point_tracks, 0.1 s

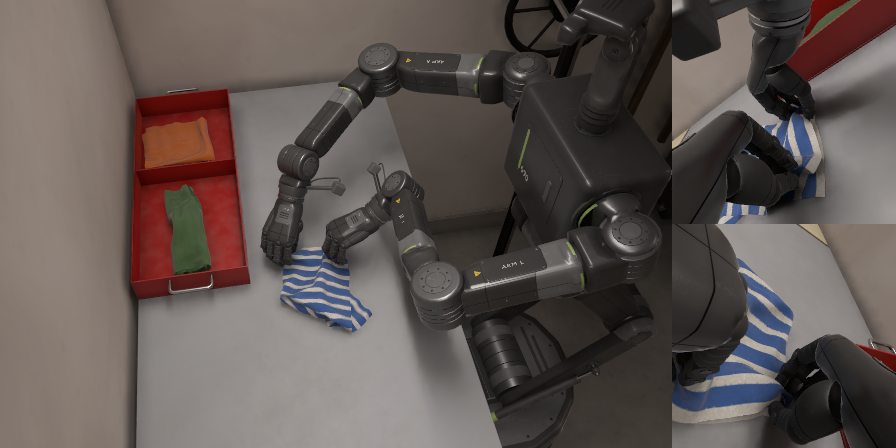R -106 70 1495, -1 64 77, -34 72 -61, 16, tips 16 34 122, 21 65 124, 4 67 124, -12 65 121, -28 67 109. L -1 62 1482, -22 66 71, 91 -12 40, 0, tips 15 -39 125, 21 -53 126, 4 -53 126, -13 -47 122, -27 -48 109. Base. Camera 1234, 0 -62 -79
0: (286.8, 219.7, 1.403)
1: (292.3, 247.4, 1.506)
2: (286.2, 259.2, 1.484)
3: (0.016, 0.034, 0.122)
4: (0.021, 0.065, 0.124)
5: (0.004, 0.067, 0.124)
6: (-0.012, 0.065, 0.121)
7: (-0.028, 0.067, 0.109)
10: (346.9, 214.7, 1.396)
11: (338.6, 249.3, 1.486)
12: (330.6, 250.5, 1.478)
13: (0.015, -0.039, 0.125)
14: (0.021, -0.053, 0.126)
15: (0.004, -0.053, 0.126)
16: (-0.013, -0.047, 0.122)
17: (-0.027, -0.048, 0.109)
base: (0.000, 0.000, 0.000)

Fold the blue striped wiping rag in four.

0: (286.8, 219.8, 1.404)
1: (290.9, 250.1, 1.502)
2: (287.6, 256.6, 1.490)
3: (0.018, 0.057, 0.113)
4: (0.020, 0.051, 0.121)
5: (0.004, 0.059, 0.122)
6: (-0.012, 0.063, 0.121)
7: (-0.028, 0.065, 0.109)
10: (347.0, 214.5, 1.397)
11: (338.7, 249.2, 1.486)
12: (330.6, 250.4, 1.478)
13: (0.021, -0.082, 0.100)
14: (0.019, -0.028, 0.114)
15: (0.005, -0.039, 0.119)
16: (-0.012, -0.047, 0.122)
17: (-0.027, -0.049, 0.109)
